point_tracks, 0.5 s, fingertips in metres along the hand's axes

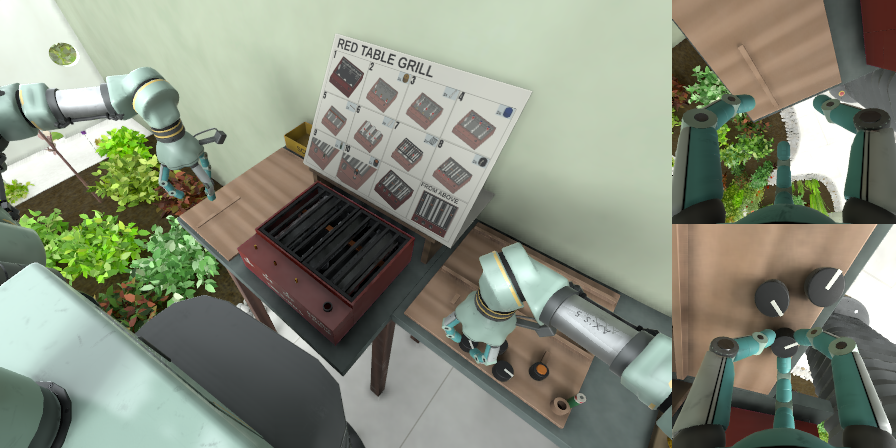R 259 224 646, 6 64 76, -75 54 -39, 26, tips 0 -19 147, 18 11 147, -19 11 146. L -328 -87 802, 7 64 76, 78 44 -44, 74, tips 0 45 147, 39 -22 146, -39 -23 146. Base. Camera 676, -7 -64 -77
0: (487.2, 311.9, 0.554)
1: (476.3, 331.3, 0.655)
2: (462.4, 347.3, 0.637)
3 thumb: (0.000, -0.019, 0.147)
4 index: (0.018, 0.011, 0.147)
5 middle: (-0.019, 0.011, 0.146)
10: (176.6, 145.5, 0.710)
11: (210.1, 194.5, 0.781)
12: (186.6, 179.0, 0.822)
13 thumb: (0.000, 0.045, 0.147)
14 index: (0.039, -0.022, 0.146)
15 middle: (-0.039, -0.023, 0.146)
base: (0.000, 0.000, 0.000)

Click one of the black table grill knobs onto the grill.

0: (488.3, 310.6, 0.550)
1: (475.0, 332.8, 0.648)
2: (465.6, 343.6, 0.636)
3 thumb: (0.000, -0.004, 0.139)
4 index: (-0.001, -0.002, 0.135)
5 middle: (0.000, 0.001, 0.136)
10: (176.6, 145.5, 0.710)
11: (210.2, 194.5, 0.781)
12: (186.6, 179.0, 0.822)
14 index: (0.040, -0.022, 0.147)
15 middle: (-0.038, -0.022, 0.146)
